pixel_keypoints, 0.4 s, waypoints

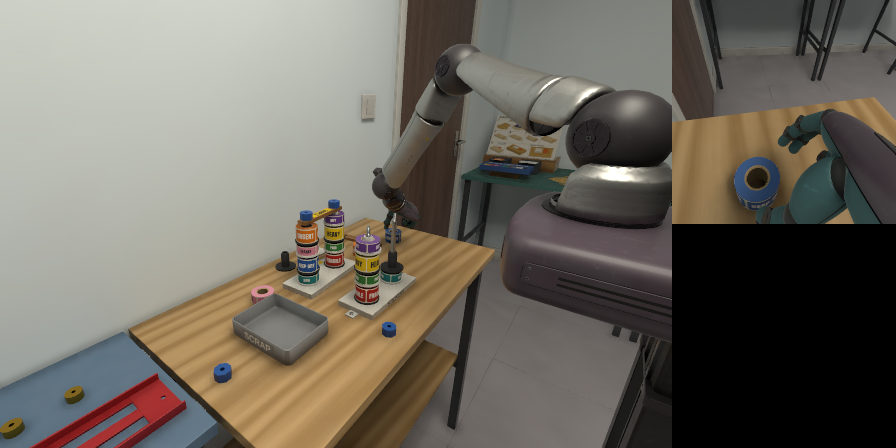R 210 3 1164, -16 65 75, 95 -12 30, 68, tips 15 5 124, 23 88 126, 6 88 125, -10 40 66, -21 40 59. Base. Camera 1283, 0 -94 -35

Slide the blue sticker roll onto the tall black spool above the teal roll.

R568477530547513529566509526t500507500i500496500m500494500r500500500l500500500
